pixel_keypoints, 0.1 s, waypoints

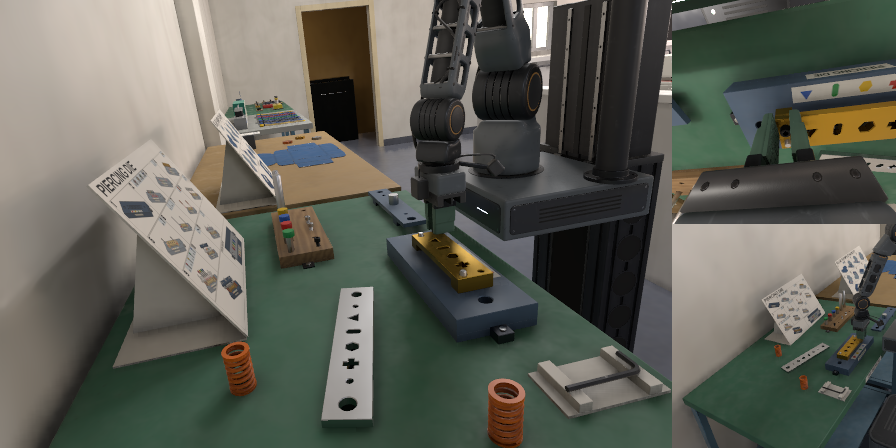R 191 0 793, 11 93 34, 23 31 -92, 17. Base. Camera 371, -11 -93 -34

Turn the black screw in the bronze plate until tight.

R598402507590496498609499515 B500500500
